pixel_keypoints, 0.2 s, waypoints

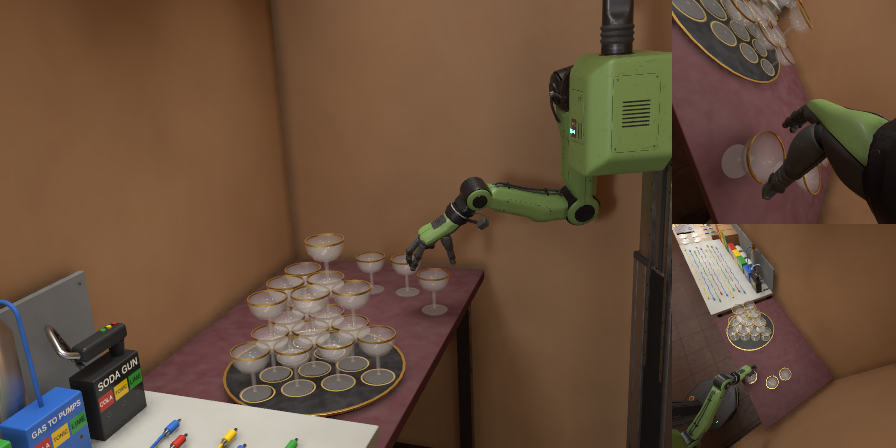R 256 101 1881, 3 81 59, -99 10 -9, 94, tips 15 -8 124, 24 101 126, 6 101 125, -10 40 66. Base. Camera 774, -8 -96 -28

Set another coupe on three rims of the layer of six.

R597501501616552501574559502t500500500i500500500m500500500r500500500 B500500500
